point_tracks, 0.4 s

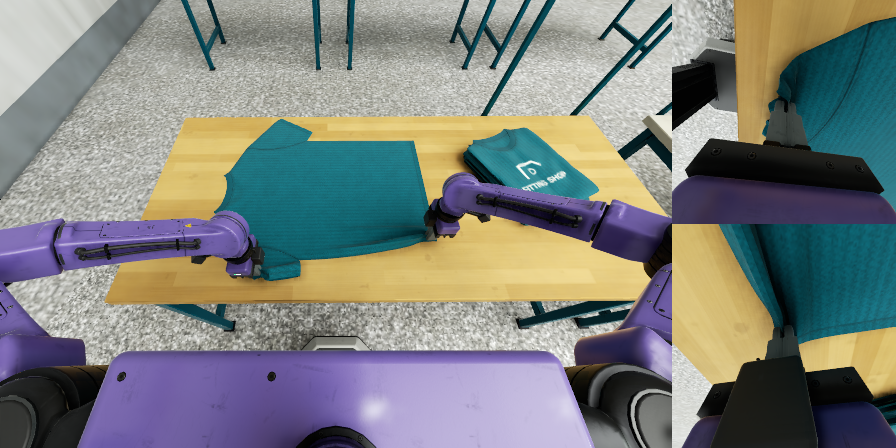R 284 33 749, 0 50 87, -1 -87 50, 3. L -220 124 679, 0 50 87, -1 -87 50, 3. Base. Head 0 60. Camera 1490, 0 -50 -87
0: (445.8, 212.4, 0.645)
1: (431.3, 237.5, 0.743)
2: (429.7, 230.5, 0.755)
10: (238.9, 251.1, 0.575)
11: (254.2, 264.8, 0.685)
12: (252.9, 273.1, 0.674)
base: (0.000, 0.000, 0.000)
head: (0.000, 1.048)

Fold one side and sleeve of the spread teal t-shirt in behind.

0: (446.1, 211.6, 0.643)
1: (431.5, 236.7, 0.741)
2: (430.0, 230.2, 0.752)
10: (238.6, 248.9, 0.573)
11: (254.0, 263.4, 0.682)
12: (252.8, 270.9, 0.672)
